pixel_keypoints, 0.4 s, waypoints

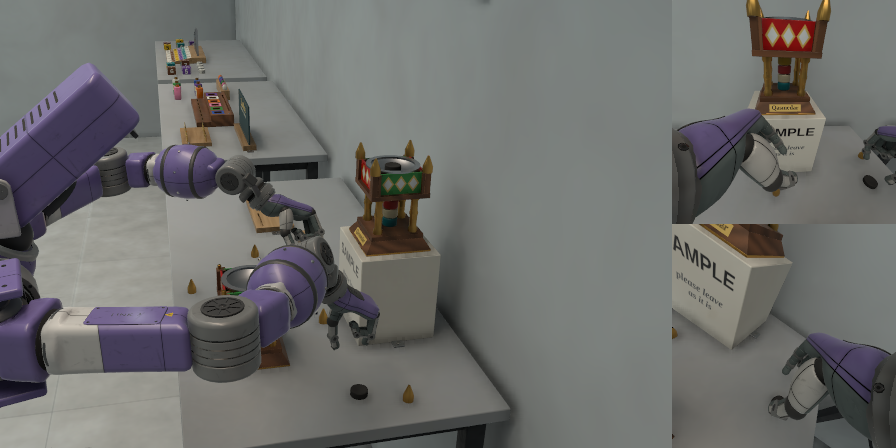R 28 221 1334, -10 89 45, 94 -7 33, 28, tips 15 17 125, 16 77 125, 6 43 74, -10 40 66. L -60 57 1493, 27 95 -14, -90 20 -38, 17, tips 15 -24 125, 15 -70 125, 6 -43 74, -10 -40 66. Base. Camera 833, 2 -92 -40

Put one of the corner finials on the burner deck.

R525641502509727497536718498t500500500i500500500m500500500r500500500 L472538550478617549495611552t500500500i500500500m500500500r500500500 B500500500
